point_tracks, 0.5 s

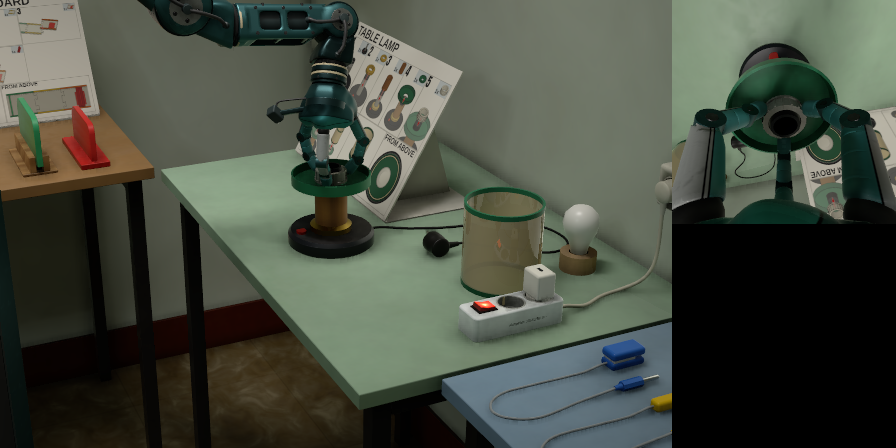R -9 -93 1898, 3 85 52, 20 -52 83, 48, tips 0 -31 152, 28 16 152, -28 16 152. Base. Camera 1605, 0 -92 -40
0: (327.0, 103.8, 1.835)
1: (325.4, 177.7, 1.870)
2: (333.6, 158.7, 1.926)
3: (0.000, -0.031, 0.152)
4: (0.028, 0.016, 0.152)
5: (-0.028, 0.016, 0.152)
base: (0.000, 0.000, 0.000)

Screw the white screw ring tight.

0: (320.0, 101.8, 1.847)
1: (315.0, 171.6, 1.894)
2: (344.8, 164.4, 1.905)
3: (0.000, -0.015, 0.146)
4: (0.007, 0.004, 0.143)
5: (-0.006, 0.004, 0.143)
